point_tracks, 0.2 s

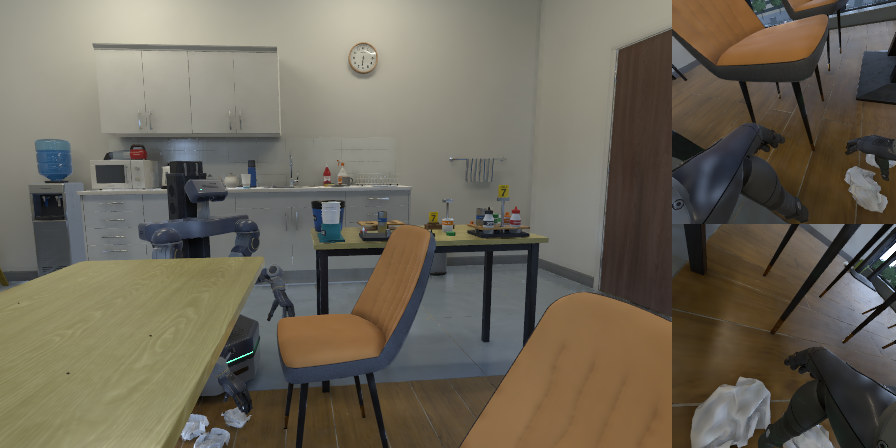R -401 732 1562, -3 97 24, 93 12 -35, 96, tips 15 -12 123, 21 105 124, 4 106 125, -13 107 121, -28 101 104. L -263 437 1712, -25 96 -12, -77 -13 63, 94, tips 15 8 124, 21 -101 126, 4 -102 126, -13 -102 122, -28 -101 104. Base. Camera 1022, -1 -99 -13
0: (235.9, 376.8, 1.532)
1: (225.0, 398.4, 1.582)
2: (248.8, 406.5, 1.541)
3: (0.015, -0.012, 0.123)
4: (0.021, 0.105, 0.124)
5: (0.004, 0.106, 0.125)
6: (-0.013, 0.107, 0.121)
7: (-0.028, 0.101, 0.104)
10: (283.5, 294.4, 1.726)
11: (267.9, 317.2, 1.748)
12: (285.0, 324.5, 1.676)
13: (0.015, 0.008, 0.124)
14: (0.021, -0.101, 0.126)
15: (0.004, -0.102, 0.126)
16: (-0.013, -0.102, 0.122)
17: (-0.028, -0.101, 0.104)
base: (0.000, 0.000, 0.000)

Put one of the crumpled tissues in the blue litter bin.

0: (231.2, 378.0, 1.525)
1: (220.4, 399.9, 1.574)
2: (243.9, 408.4, 1.530)
3: (0.015, -0.013, 0.123)
5: (0.005, 0.106, 0.125)
7: (-0.028, 0.105, 0.102)
10: (283.5, 294.5, 1.727)
11: (267.9, 317.3, 1.748)
12: (285.0, 324.6, 1.676)
13: (0.015, 0.008, 0.125)
14: (0.021, -0.102, 0.126)
17: (-0.028, -0.100, 0.104)
